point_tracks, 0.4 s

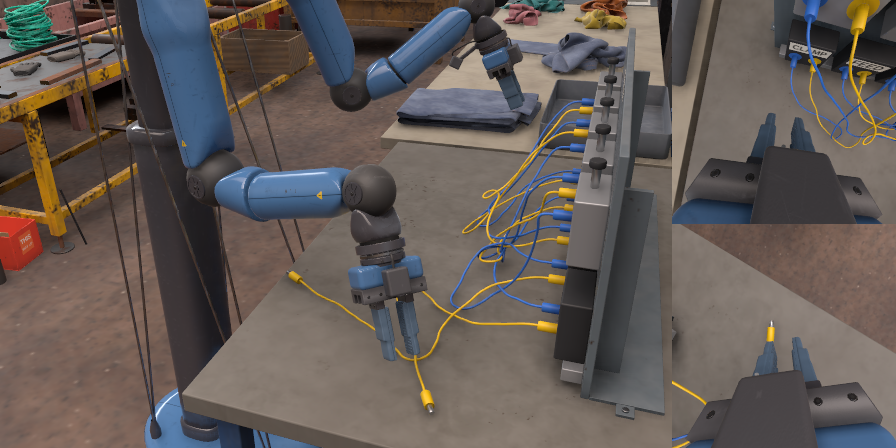R 90 173 958, 19 98 1, -94 19 -30, 24. L 396 -272 1512, 44 85 27, -34 44 -83, 24. Base. Camera 681, -4 -89 -46
0: (382.8, 262.8, 0.957)
1: (413.7, 343.4, 0.964)
2: (384.9, 351.0, 0.951)
10: (494.3, 49.1, 1.479)
11: (513.9, 102.4, 1.493)
12: (516.2, 96.5, 1.530)
base: (0.000, 0.000, 0.000)

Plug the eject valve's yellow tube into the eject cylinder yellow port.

0: (414.5, 275.4, 0.976)
1: (437.9, 358.6, 0.973)
2: (407.2, 361.9, 0.969)
10: (462.5, 54.3, 1.555)
11: (479.7, 105.6, 1.572)
12: (482.1, 100.0, 1.610)
